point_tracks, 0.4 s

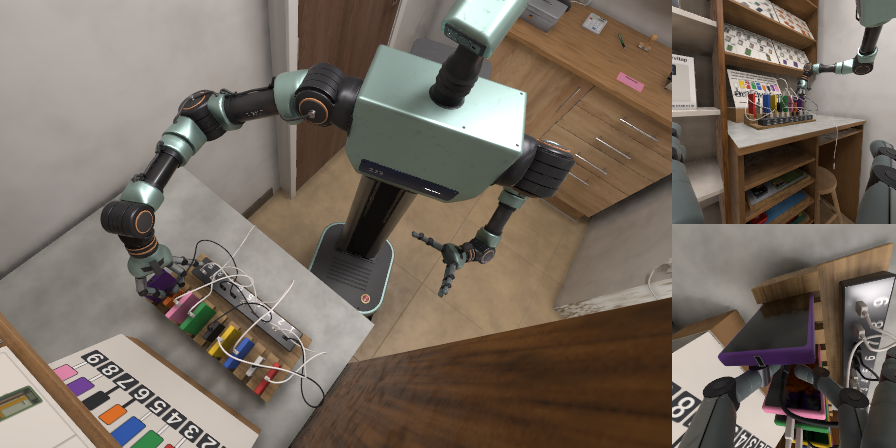R -426 167 798, -3 75 66, 71 -44 54, 55, tips 0 -11 145, 12 104 128, -12 19 144. L 276 118 985, -91 12 -40, -30 -86 42, 126, tips 0 96 132, 12 -103 128, -12 -103 128. Base. Camera 1848, 12 -42 -90
0: (147.9, 256.8, 0.719)
1: (149.4, 298.2, 0.777)
2: (179.6, 281.4, 0.818)
3: (0.000, -0.011, 0.145)
4: (0.012, 0.104, 0.128)
5: (-0.012, 0.019, 0.144)
10: (453.7, 254.8, 1.033)
11: (414.8, 240.2, 1.015)
12: (434.4, 283.2, 0.954)
13: (0.000, 0.096, 0.132)
14: (0.012, -0.103, 0.128)
15: (-0.012, -0.103, 0.128)
base: (0.000, 0.000, 0.000)

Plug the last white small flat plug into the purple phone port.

0: (134.2, 243.4, 0.679)
1: (147.8, 281.3, 0.759)
2: (175.6, 258.6, 0.792)
3: (0.000, -0.013, 0.146)
5: (-0.012, 0.022, 0.146)
10: (453.6, 255.1, 1.033)
11: (414.6, 240.5, 1.015)
12: (434.3, 283.5, 0.954)
